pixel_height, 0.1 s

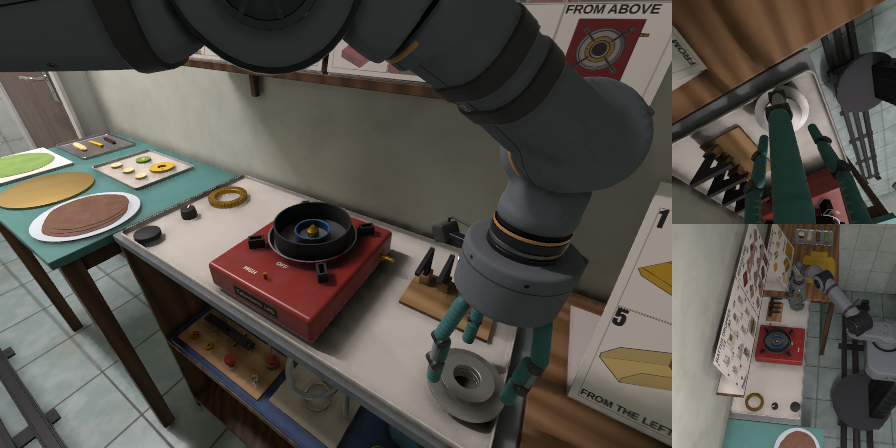R 175 376 232, -1 100 0, -32 0 -95, 83. Base. Camera 434, 0 56 83, 100 0 0

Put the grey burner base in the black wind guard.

R469365058500501500500 B500500500
